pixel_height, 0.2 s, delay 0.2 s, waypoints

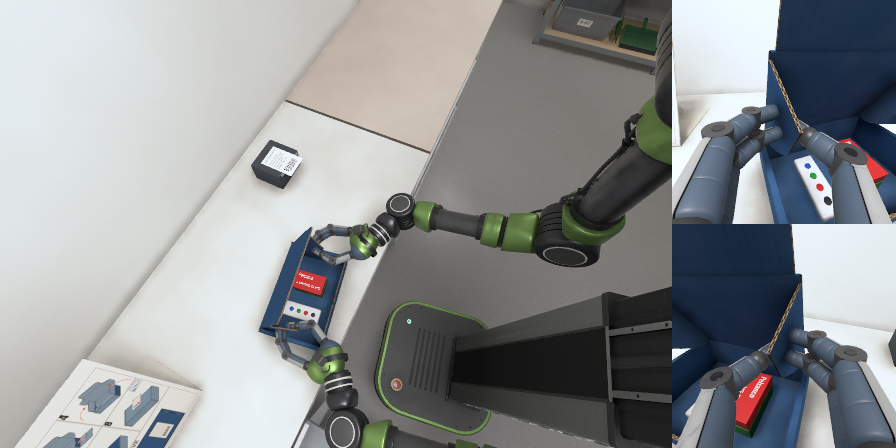R -78 748 287, -99 11 -4, -5 -6 100, 3, tips 0 -10 144, 12 13 147, -12 8 145. L -142 748 83, -80 11 59, 59 7 80, 3, tips 0 9 143, 12 -13 148, -12 -8 145. Base. Camera 903, -4 91 42, 100 4 0

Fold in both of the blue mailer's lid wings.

R325251127506492512497t500512494i500482493m500491496 L298334126501507513497t500489494i500519493m500509496 B500500500
